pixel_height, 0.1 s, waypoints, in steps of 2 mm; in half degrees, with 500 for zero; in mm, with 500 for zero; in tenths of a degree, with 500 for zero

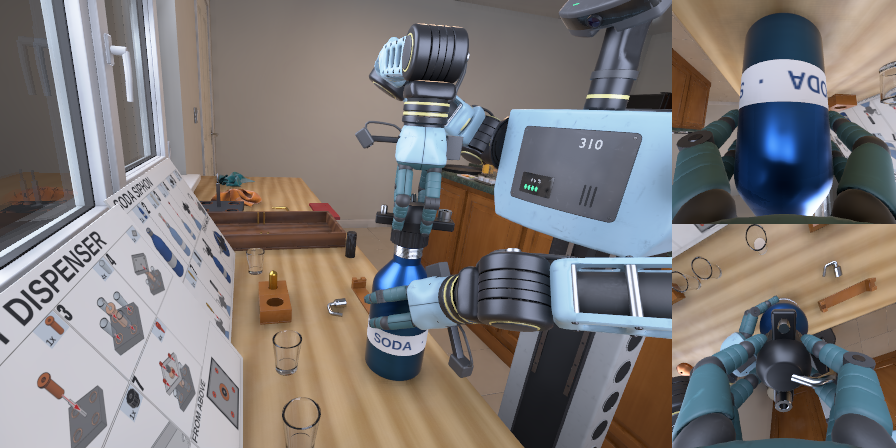R 121 140 481, 1 100 0, 15 -1 99, 32, tips 20 -24 129, 19 24 130, -19 25 130, -19 -26 131. L 124 283 476, -30 57 77, -94 -1 -35, 84, tips 18 50 132, 19 -51 132, -19 -51 132, -19 51 132. Base. Camera 1253, 2 31 95, 100 -7 0

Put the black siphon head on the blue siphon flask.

R409224551500500500486t499537480i501448458m500447459r501554459 L401306484499501499485t500454492i500567478m500571475r500433478 B500500500
